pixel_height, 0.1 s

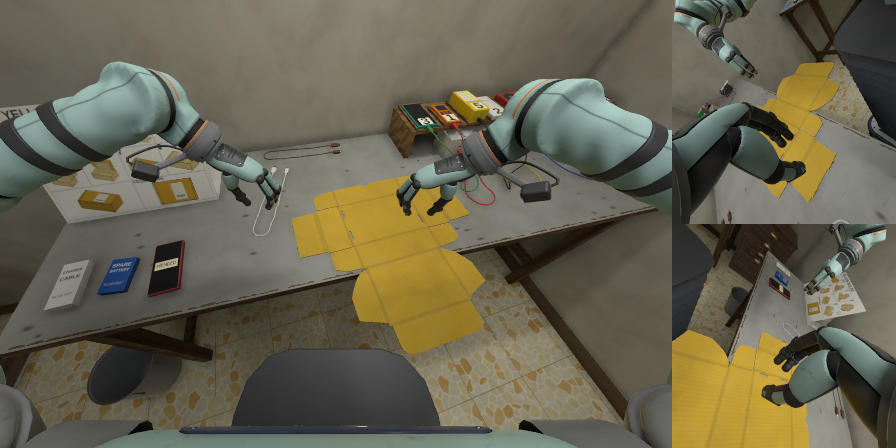R 156 317 266, 0 100 0, -98 0 17, 28, tips 13 19 105, 20 59 106, 5 60 105. L -147 319 285, 0 100 0, -100 0 4, 28, tips 13 -19 104, 20 -60 105, 6 -60 105. Base. Head 0 48. Camera 535, 0 81 59, 100 0 0

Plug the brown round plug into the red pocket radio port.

R422209219500500501499t500499499i499500500m500499500 L259201218500500501499t500500500i500500500m500500500 B513509499
